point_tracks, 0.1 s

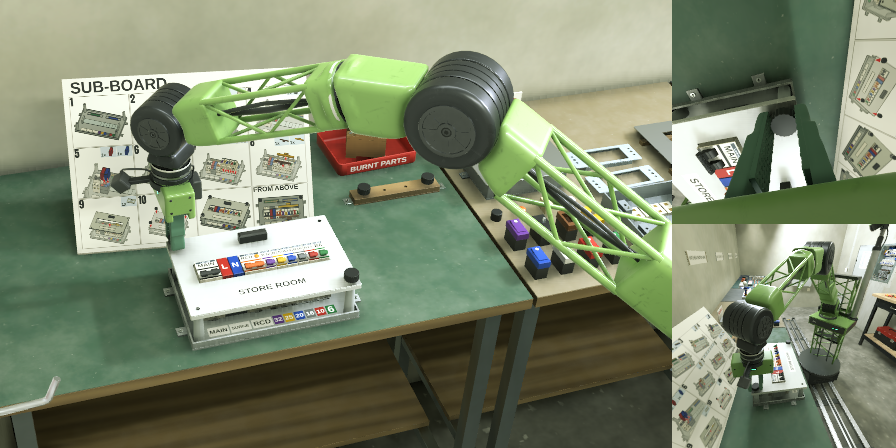R -266 32 1711, -5 79 61, -36 -59 73, 23. Base. Camera 1165, 5 -79 -61
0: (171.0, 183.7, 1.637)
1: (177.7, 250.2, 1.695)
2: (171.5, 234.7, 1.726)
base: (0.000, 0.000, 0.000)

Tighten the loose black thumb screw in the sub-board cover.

0: (171.7, 184.0, 1.637)
1: (174.3, 248.1, 1.699)
2: (176.2, 236.7, 1.723)
